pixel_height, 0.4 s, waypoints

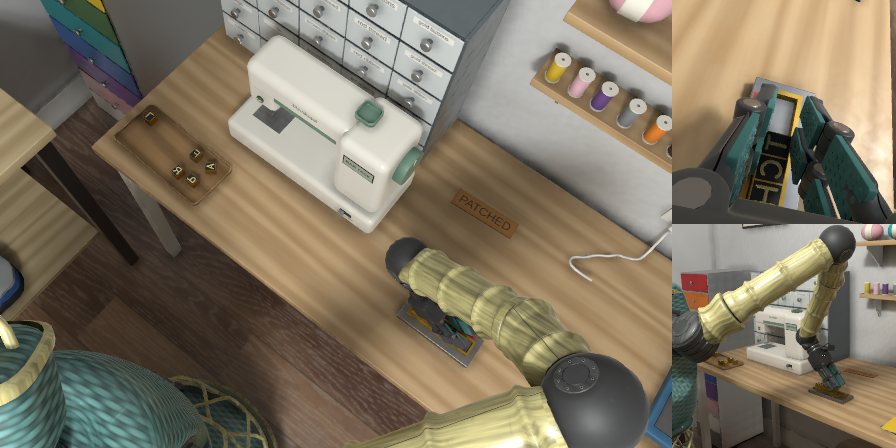R 320 1226 258, 54 73 -42, -61 0 -79, 23. Camera 1286, 5 93 37, 100 -6 0

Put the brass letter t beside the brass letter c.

R456331060500500500511
